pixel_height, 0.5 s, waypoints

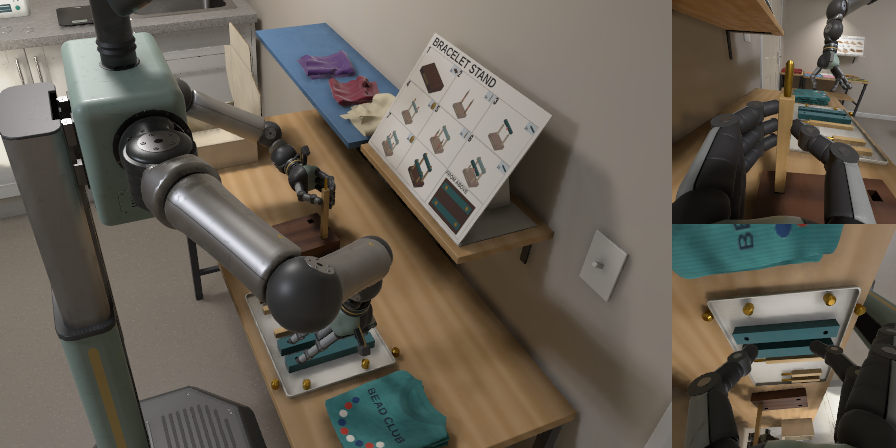R 47 997 886, -11 96 25, -92 -1 -38, 60, tips 0 -40 145, 23 102 130, 0 38 146, -23 103 129. L 2 954 1332, 51 0 -86, -86 0 -51, 9, tips 0 15 144, 23 -12 146, 0 -12 146, -23 -12 146. Base. Camera 1113, 2 61 79, 100 -3 0

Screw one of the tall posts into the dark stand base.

R341338116500500500501t500500501i500501499m500500500r500500500 L323199155500500500491t500468482i500522489m500523488r500522489 B500500500
